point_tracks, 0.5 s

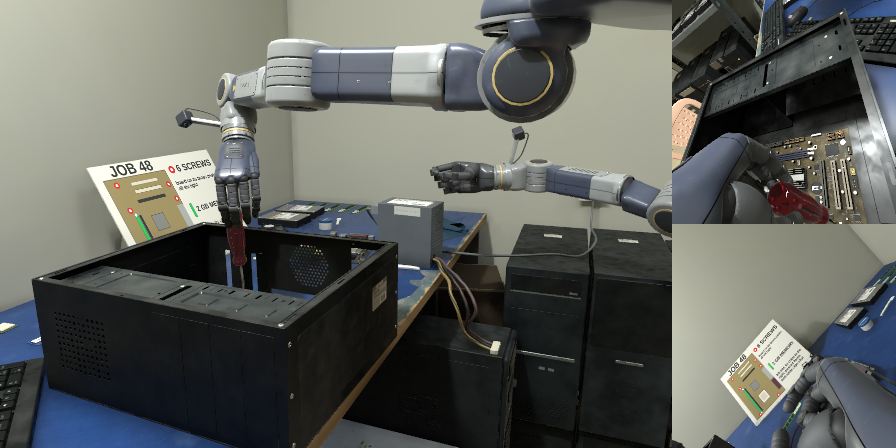R 236 -112 1229, -85 18 -49, -52 -20 83, 8, tips 18 31 106, 18 63 108, 7 44 74, -10 40 66, -21 39 60. L -188 -13 972, 4 94 35, -3 -35 94, 23, tips 15 -29 124, 20 -68 125, 4 -66 125, -13 -62 121, -28 -65 109. Base. Camera 411, -2 -97 -24
0: (474.1, 167.8, 1.288)
1: (440.8, 175.4, 1.218)
2: (432.6, 173.8, 1.241)
3: (0.018, 0.031, 0.106)
4: (0.018, 0.063, 0.108)
5: (0.007, 0.044, 0.074)
6: (-0.010, 0.040, 0.066)
7: (-0.021, 0.039, 0.060)
10: (224.9, 151.5, 0.930)
11: (234.0, 212.1, 0.992)
12: (230.4, 220.0, 0.951)
13: (0.015, -0.029, 0.124)
14: (0.020, -0.068, 0.125)
15: (0.004, -0.066, 0.125)
16: (-0.013, -0.062, 0.121)
17: (-0.028, -0.065, 0.109)
base: (0.000, 0.000, 0.000)

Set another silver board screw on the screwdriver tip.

0: (474.0, 167.9, 1.289)
1: (440.8, 175.5, 1.218)
2: (432.6, 173.9, 1.241)
3: (0.018, 0.030, 0.106)
7: (-0.021, 0.040, 0.060)
10: (225.8, 155.7, 0.934)
11: (234.2, 217.1, 0.989)
12: (231.9, 222.3, 0.962)
13: (0.020, -0.066, 0.107)
14: (0.020, -0.042, 0.115)
15: (0.005, -0.053, 0.119)
16: (-0.013, -0.063, 0.121)
17: (-0.028, -0.066, 0.109)
